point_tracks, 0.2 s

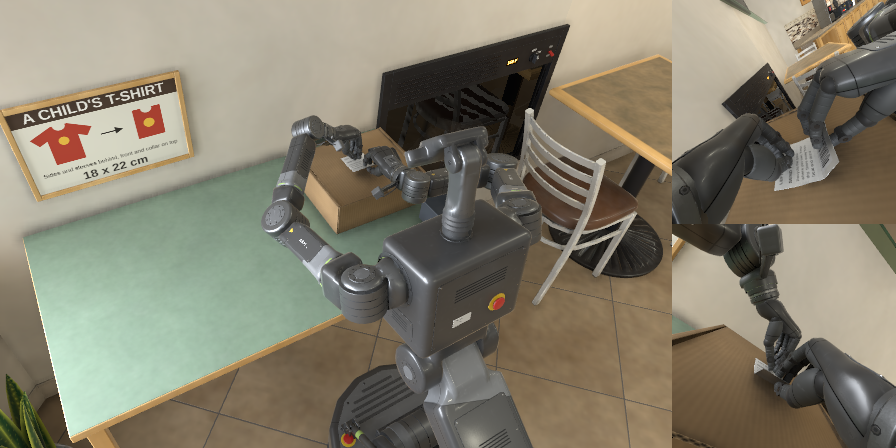R 98 -174 1620, -35 9 93, -32 -95 -3, 3, tips 15 38 124, 21 56 125, 4 56 125, -13 52 122, -28 54 109. L 61 -211 1665, 29 58 76, -70 67 -25, 0, tips 14 -43 123, 22 -52 126, 4 -50 125, -13 -51 122, -27 -53 109. Base. Camera 1157, 4 -70 -71
0: (385.3, 156.7, 1.508)
1: (369.0, 168.6, 1.621)
2: (366.5, 161.3, 1.620)
3: (0.015, 0.038, 0.124)
4: (0.021, 0.056, 0.125)
5: (0.004, 0.056, 0.125)
6: (-0.013, 0.052, 0.122)
7: (-0.028, 0.054, 0.109)
10: (344.1, 126.7, 1.574)
11: (352.7, 156.7, 1.662)
12: (357.2, 152.6, 1.667)
13: (0.014, -0.043, 0.123)
14: (0.022, -0.052, 0.126)
15: (0.004, -0.050, 0.125)
16: (-0.013, -0.051, 0.122)
17: (-0.027, -0.053, 0.109)
base: (0.000, 0.000, 0.000)

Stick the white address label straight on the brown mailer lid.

0: (385.1, 156.9, 1.509)
1: (368.8, 168.9, 1.621)
2: (366.3, 161.5, 1.620)
3: (0.015, 0.039, 0.124)
5: (0.004, 0.057, 0.125)
10: (342.7, 131.3, 1.562)
11: (352.1, 159.8, 1.654)
12: (356.5, 155.5, 1.658)
13: (0.015, -0.045, 0.122)
14: (0.021, -0.049, 0.125)
